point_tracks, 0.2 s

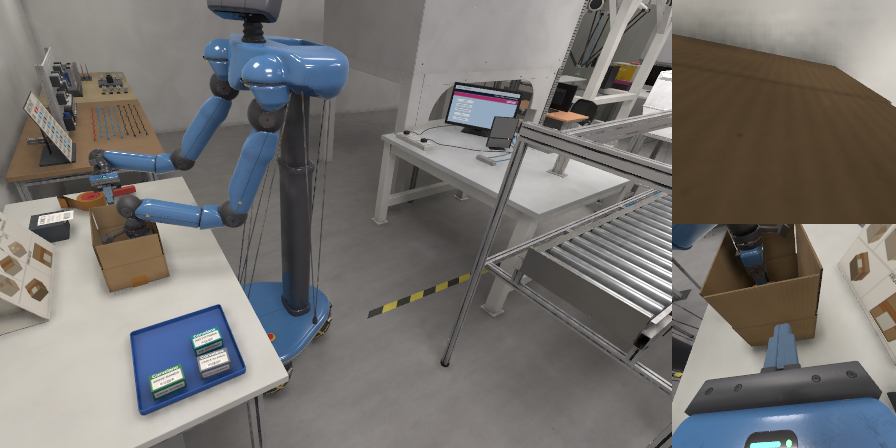R -866 -84 1362, 44 82 -37, -85 24 -47, 0. L -676 133 1256, -6 85 53, 52 48 -70, 58. Base. Camera 870, 6 -84 -53
0: (103.6, 176.9, 1.406)
1: (112.7, 200.6, 1.367)
2: (106.7, 201.7, 1.358)
10: (136.4, 232.4, 1.193)
11: (146.0, 266.9, 1.229)
12: (142.8, 254.6, 1.284)
base: (0.000, 0.000, 0.000)

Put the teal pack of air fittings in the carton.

0: (103.6, 176.8, 1.406)
1: (112.8, 200.5, 1.367)
2: (106.8, 201.6, 1.358)
10: (132.8, 215.9, 1.165)
11: (140.4, 251.9, 1.200)
12: (137.3, 239.6, 1.254)
